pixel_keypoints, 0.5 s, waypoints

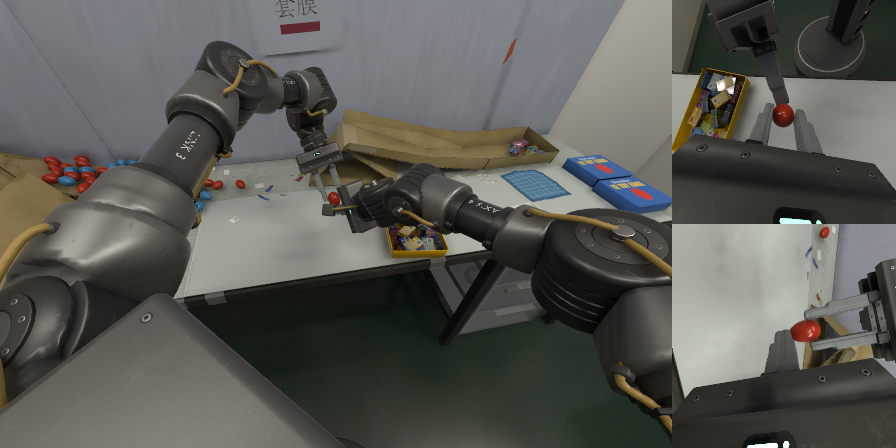R 11 -37 697, -39 2 92, -33 -93 -12, 0. L -10 -77 702, 33 94 14, -94 31 13, 29. Camera 593, 0 -72 -69

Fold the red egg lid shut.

R550487386523498406519481403 L495391498504460527518453523
